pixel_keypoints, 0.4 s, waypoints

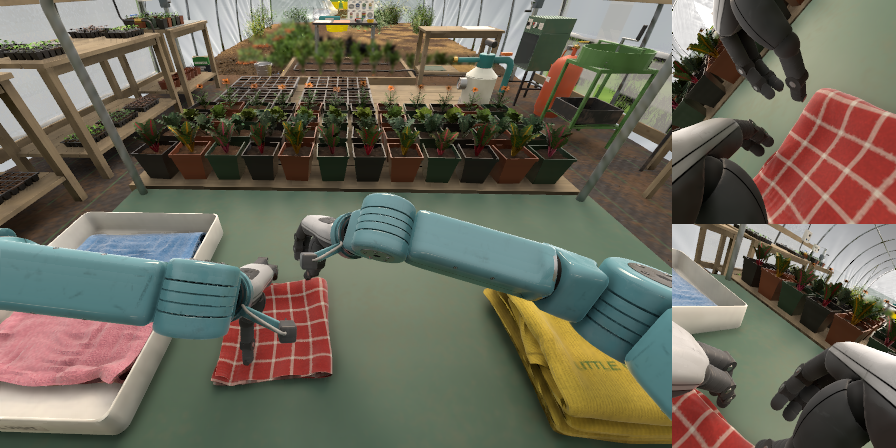R -57 72 522, -33 71 62, -35 -70 62, 30, tips 15 24 124, 21 69 126, 4 69 125. L -126 152 483, -7 76 65, -5 65 -76, 96, tips 15 30 113, 21 -123 113, 4 -124 114. Base. Head 0 40. Camera 449, 0 -77 -64

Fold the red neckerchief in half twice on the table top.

Rt500500500i500500500m500500500 L423563517421682510435592511t500501500i500500500m500500500 B500500500
